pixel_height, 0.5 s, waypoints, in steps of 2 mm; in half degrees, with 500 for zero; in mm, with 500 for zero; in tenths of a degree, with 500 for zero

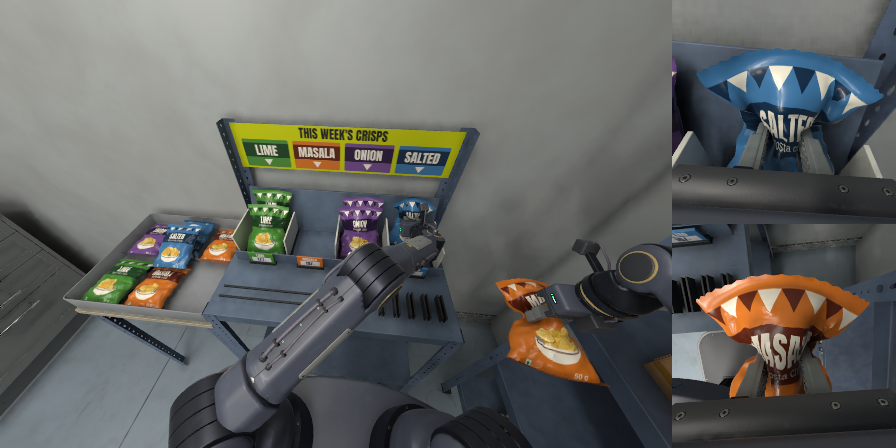R 431 466 197, 1 99 17, 99 1 -10, 32. L 280 576 607, 10 42 90, 99 0 -11, 32. Base. Camera 1542, 0 70 71, 100 0 0

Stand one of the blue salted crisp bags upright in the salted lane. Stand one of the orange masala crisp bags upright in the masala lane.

R542316538500500500496 L410221482500500500562 B500500500
